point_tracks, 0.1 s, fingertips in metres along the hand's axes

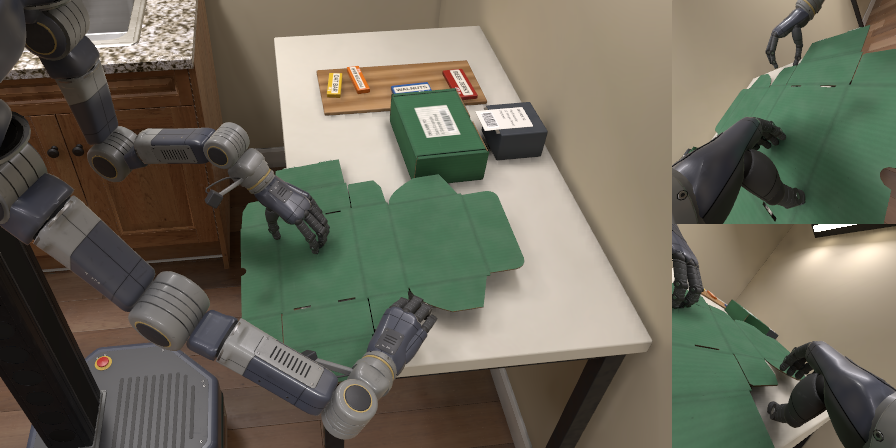R 118 180 1144, 34 11 93, 38 -93 -3, 49, tips 15 14 124, 21 79 125, 4 79 125, -12 80 122, -28 81 109. L -80 33 1318, 16 68 71, -87 -24 43, 80, tips 15 1 125, 21 -94 125, 4 -93 125, -13 -95 122, -28 -96 107. Base. Camera 973, 0 -71 -71
0: (384.5, 329.2, 1.032)
1: (395.4, 344.8, 1.145)
2: (410.4, 308.0, 1.143)
3 thumb: (0.015, 0.014, 0.124)
4 index: (0.021, 0.079, 0.125)
5 middle: (0.004, 0.079, 0.125)
6 ring: (-0.012, 0.080, 0.122)
7 little: (-0.028, 0.081, 0.109)
10: (282.1, 196.7, 1.233)
11: (274.7, 233.1, 1.340)
12: (316.4, 245.7, 1.297)
13 thumb: (0.015, 0.001, 0.125)
14 index: (0.021, -0.094, 0.125)
15 middle: (0.004, -0.093, 0.125)
16 ring: (-0.013, -0.095, 0.122)
17 little: (-0.028, -0.096, 0.107)
base: (0.000, 0.000, 0.000)

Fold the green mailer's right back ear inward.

0: (383.9, 326.5, 1.036)
1: (394.7, 342.4, 1.149)
2: (409.8, 305.7, 1.147)
3 thumb: (0.015, 0.015, 0.124)
4 index: (0.021, 0.080, 0.125)
10: (277.0, 199.0, 1.237)
11: (274.9, 235.1, 1.346)
12: (315.7, 245.7, 1.298)
13 thumb: (0.015, 0.000, 0.125)
15 middle: (0.004, -0.095, 0.126)
17 little: (-0.027, -0.095, 0.106)
